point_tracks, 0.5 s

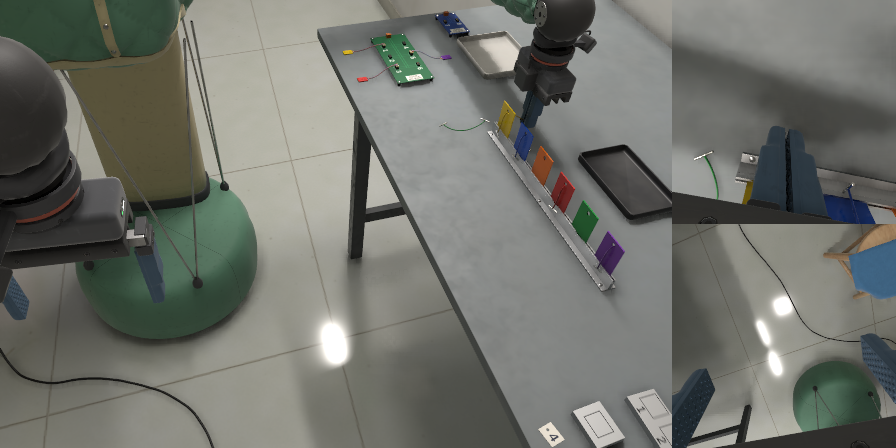R -224 64 525, -2 67 74, -99 11 -13, 110. L 351 -190 1060, -2 67 74, 28 72 -64, 1. Camera 695, 2 -67 -74
0: (39.4, 201.6, 0.435)
1: (160.8, 285.3, 0.533)
2: (10.9, 303.3, 0.516)
10: (547.1, 60.8, 0.971)
11: (530.7, 122.1, 1.053)
12: (525.0, 115.0, 1.067)

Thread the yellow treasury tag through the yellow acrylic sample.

0: (39.1, 201.8, 0.435)
1: (160.6, 285.5, 0.533)
2: (10.8, 303.6, 0.517)
10: (547.1, 61.2, 0.972)
11: (530.7, 122.2, 1.054)
12: (525.3, 115.6, 1.067)
